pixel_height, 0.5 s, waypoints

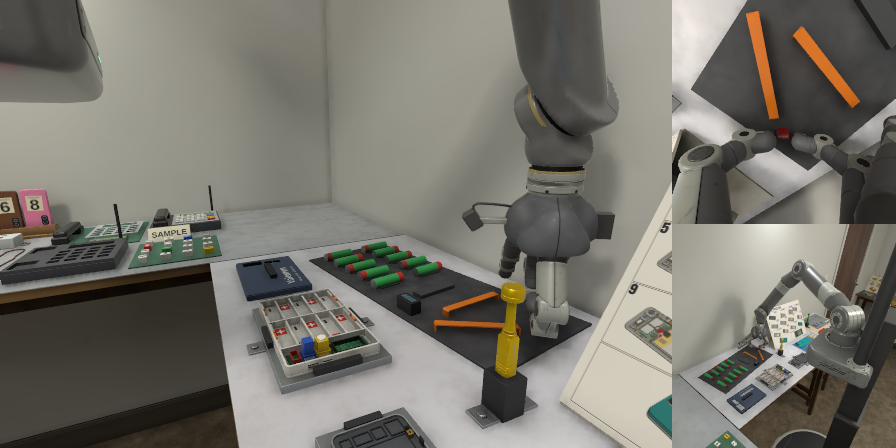R 266 247 438, 2 100 5, 35 -5 94, 18, tips 0 -22 158, 30 125 157, 0 20 160, -30 120 161. Camera 270, -1 24 97, 100 3 0

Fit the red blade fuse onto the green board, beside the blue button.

R535321019500500500498t500502500i500500500m500498500r500503497
